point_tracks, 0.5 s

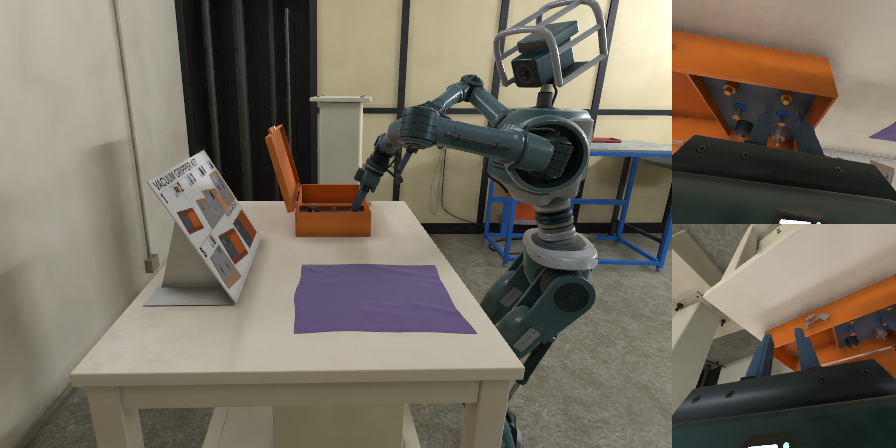R 232 -201 1514, -41 83 38, -25 30 -92, 30. L 61 -55 1335, -43 85 30, -5 31 -95, 30. Base. Camera 441, 1 -95 -31
0: (417.0, 135.2, 1.468)
1: (401.3, 164.8, 1.537)
2: (399.8, 167.3, 1.491)
10: (372.2, 171.2, 1.299)
11: (354.6, 207.6, 1.311)
12: (354.6, 203.2, 1.359)
base: (0.000, 0.000, 0.000)

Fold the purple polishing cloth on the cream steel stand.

10: (373.7, 160.1, 1.288)
11: (356.0, 196.9, 1.300)
12: (356.0, 192.9, 1.348)
